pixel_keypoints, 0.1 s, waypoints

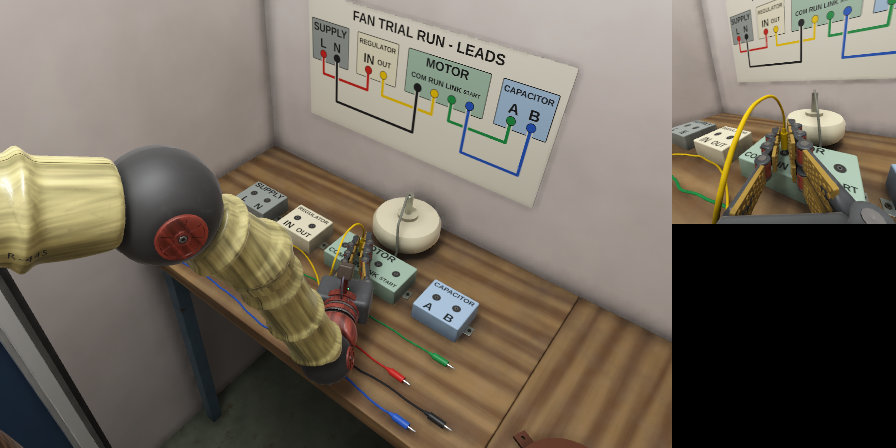R 49 42 1012, 23 -58 78, 97 15 -17, 10. Base. Camera 1597, 1 -75 -66

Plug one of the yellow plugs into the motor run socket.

R511595502518532501529534503 B500500500
